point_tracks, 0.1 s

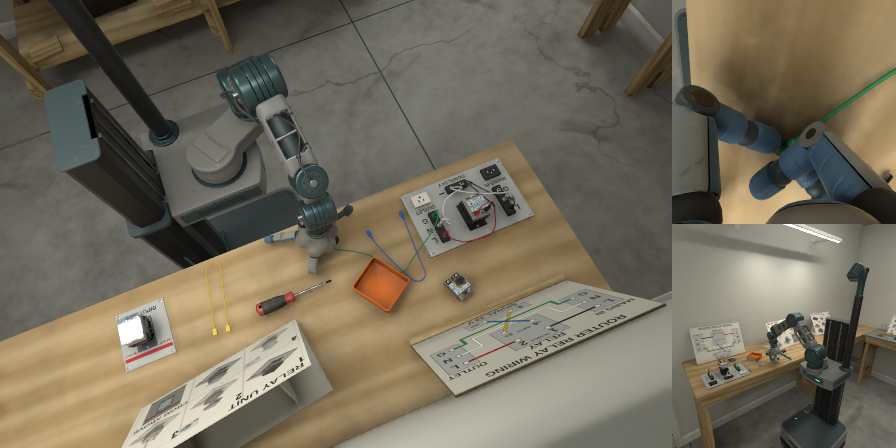R -53 68 1221, -5 36 93, -13 92 -37, 15, tips 0 -17 127, -25 0 109, 0 17 127, -129 0 133. Base. Camera 1996, -7 -38 -92
0: (315.9, 232.8, 1.109)
1: (316.3, 242.0, 1.227)
2: (314.3, 254.2, 1.214)
3: (0.000, -0.017, 0.127)
4: (-0.025, 0.000, 0.109)
5: (0.000, 0.017, 0.127)
6: (-0.129, 0.000, 0.133)
base: (0.000, 0.000, 0.000)

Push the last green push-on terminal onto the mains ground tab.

0: (315.9, 232.8, 1.109)
1: (316.2, 242.0, 1.227)
2: (314.3, 254.1, 1.214)
4: (-0.025, 0.000, 0.105)
6: (-0.131, 0.000, 0.131)
